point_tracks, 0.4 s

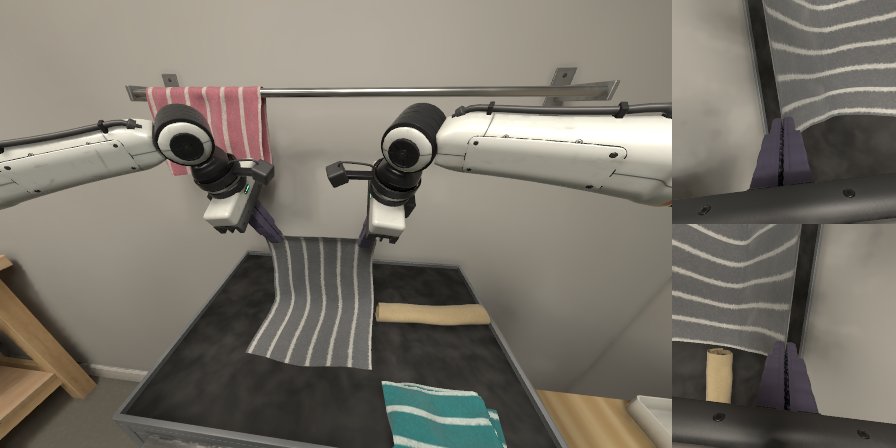R 61 35 480, -12 52 85, 11 -84 53, 2. L -136 26 498, 23 55 81, -10 84 -54, 2. Base. Head 15 28. Camera 1399, 0 -88 -47
0: (379.6, 206.9, 0.378)
1: (363.5, 244.1, 0.474)
2: (363.9, 235.1, 0.486)
10: (243.8, 201.1, 0.402)
11: (272.6, 239.1, 0.492)
12: (275.0, 230.6, 0.504)
base: (0.000, 0.000, 0.000)
head: (0.263, 0.488)

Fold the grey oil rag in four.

0: (378.1, 230.4, 0.380)
1: (362.4, 265.0, 0.473)
2: (362.8, 255.2, 0.486)
10: (242.9, 222.9, 0.405)
11: (270.9, 259.3, 0.492)
12: (273.6, 250.1, 0.505)
